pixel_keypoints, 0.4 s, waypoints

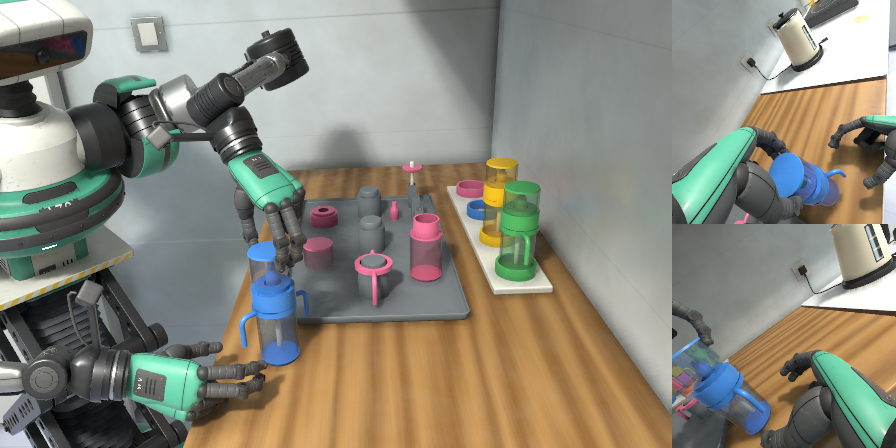R -136 184 759, 63 -1 77, 75 23 -62, 74, tips 15 2 124, 24 91 125, 6 91 125, -10 40 66, -22 39 60. L -92 40 772, 5 91 40, -71 -25 66, 51, tips 14 -15 124, 24 -80 125, 6 -80 125, -10 -43 56, -22 -42 51. Base. Camera 516, -5 -91 -41

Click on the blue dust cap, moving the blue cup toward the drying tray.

R322729501376680503424721499t500500500i500499500m500499500r500500500l500501500 L424425503421539497446556510t505454485i498525495m499522494r500500500l500500501 B499499500
